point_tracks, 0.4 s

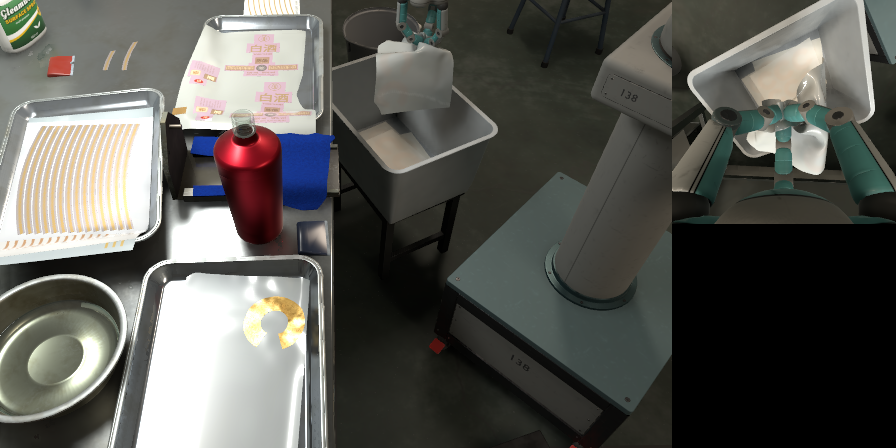R 204 -424 1358, 8 64 76, -43 71 -55, 2, tips 0 -11 175, 10 4 174, -10 5 174. Camera 1428, 0 -65 -76
0: (425.8, -10.1, 1.266)
1: (425.4, 36.4, 1.364)
2: (422.1, 41.6, 1.351)
3: (0.000, -0.011, 0.175)
4: (0.010, 0.004, 0.174)
5: (-0.010, 0.005, 0.174)

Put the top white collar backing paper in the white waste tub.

0: (420.8, 18.0, 1.329)
1: (421.2, 59.9, 1.428)
2: (417.2, 66.4, 1.413)
3: (0.000, 0.008, 0.163)
4: (-0.013, -0.008, 0.155)
5: (0.015, -0.008, 0.155)
